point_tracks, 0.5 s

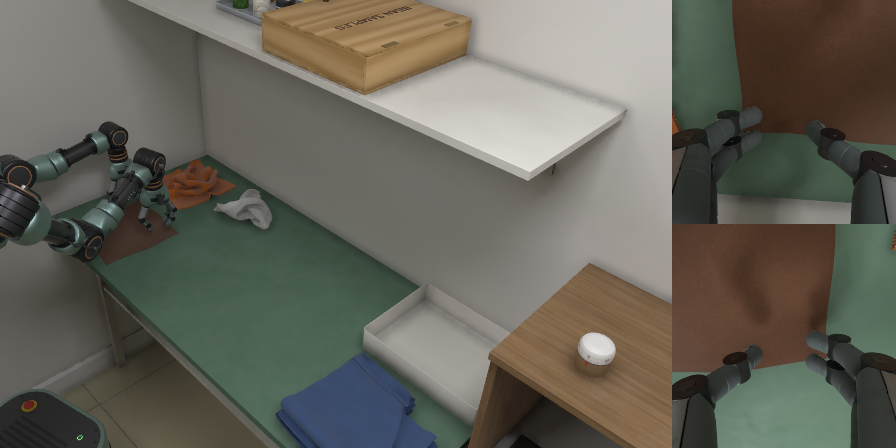R -559 -2 2032, -6 77 63, 75 -38 54, 39, tips 0 -28 145, 12 28 147, -12 28 146. L -690 -86 2141, 1 82 57, -70 41 -58, 40, tips 0 29 145, 12 -28 147, -12 -28 147. Base. Camera 1243, 4 -81 -58
0: (153.0, 191.9, 1.956)
1: (148.9, 226.1, 2.016)
2: (165.7, 218.9, 2.048)
3: (0.000, -0.028, 0.145)
4: (0.012, 0.028, 0.147)
5: (-0.012, 0.028, 0.146)
10: (119.7, 165.6, 2.073)
11: (119.1, 200.7, 2.124)
12: (135.0, 193.7, 2.158)
13: (0.000, 0.029, 0.145)
14: (0.012, -0.028, 0.147)
15: (-0.012, -0.028, 0.147)
base: (0.000, 0.000, 0.000)

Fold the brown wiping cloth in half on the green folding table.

0: (153.8, 191.8, 1.957)
1: (149.3, 225.9, 2.017)
2: (166.1, 218.8, 2.049)
3: (0.000, -0.029, 0.145)
4: (0.012, 0.028, 0.146)
5: (-0.012, 0.027, 0.147)
10: (120.2, 165.9, 2.074)
11: (119.4, 201.0, 2.125)
12: (135.5, 193.9, 2.160)
base: (0.036, -0.014, 0.000)
